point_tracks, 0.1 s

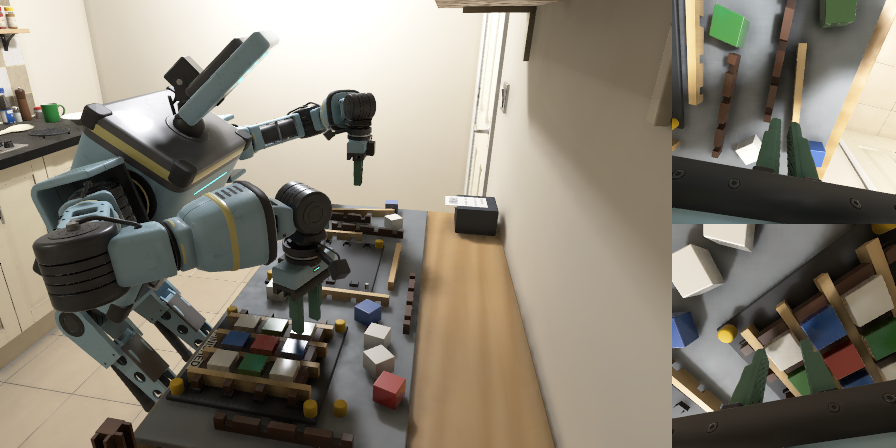R -51 165 815, 0 92 40, -56 33 -76, 37. L 63 -125 1345, 0 92 39, 21 -38 90, 9. Base. Camera 1406, 0 -92 -39
0: (303.5, 256.6, 0.767)
1: (315.2, 310.3, 0.837)
2: (295.3, 326.3, 0.793)
10: (357.9, 137.8, 1.299)
11: (357.9, 177.9, 1.359)
12: (356.2, 180.9, 1.332)
base: (0.000, 0.000, 0.000)

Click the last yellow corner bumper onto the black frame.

0: (314.8, 273.5, 0.715)
1: (327.3, 329.4, 0.785)
2: (306.0, 347.4, 0.742)
10: (358.0, 137.9, 1.299)
11: (358.0, 178.0, 1.359)
12: (356.2, 181.1, 1.332)
